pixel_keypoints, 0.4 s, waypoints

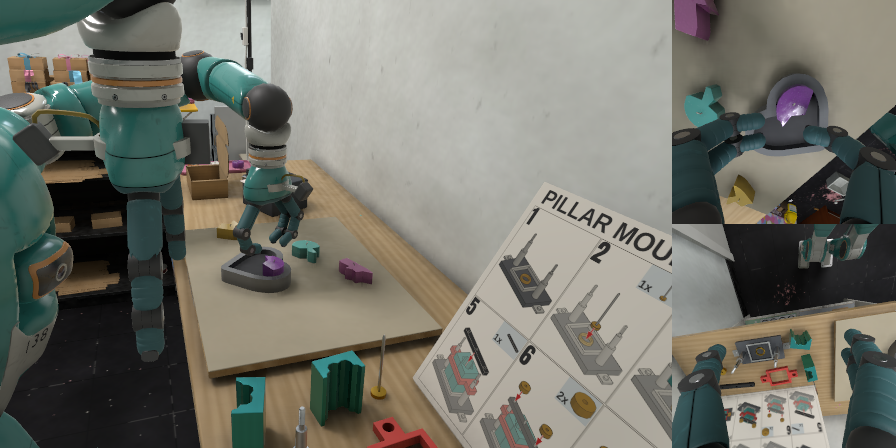R -145 49 408, -5 92 38, -24 -38 89, 126, tips 0 -75 146, 12 74 147, -12 74 147. L -114 42 845, -5 93 36, -58 27 -77, 37, tips 0 28 130, 12 -26 131, -12 -26 131. Base. Camera 437, 5 -92 -38

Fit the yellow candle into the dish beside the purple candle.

R308370501 L416415574416521557418505570t500501500i500501500m500501500 B500500500
